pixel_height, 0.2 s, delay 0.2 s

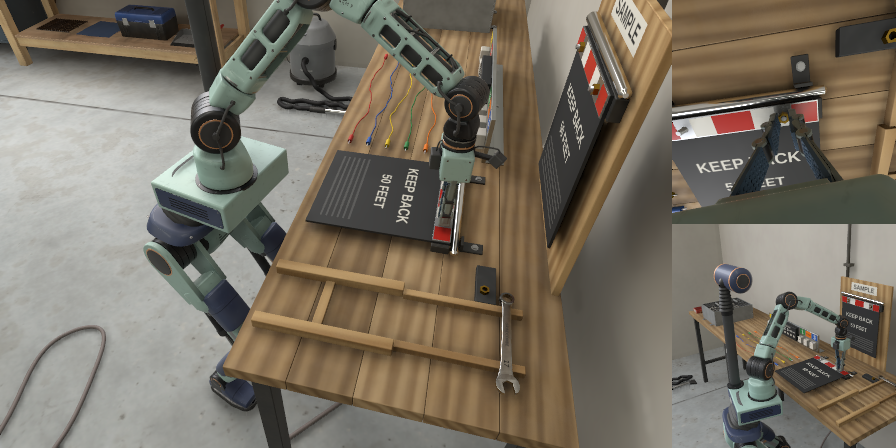R 236 694 789, 0 100 -1, -13 -1 -99, 17. Base. Camera 750, -1 67 74, 100 1 0

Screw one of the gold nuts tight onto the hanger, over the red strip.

R444213055500516500511 B500500500
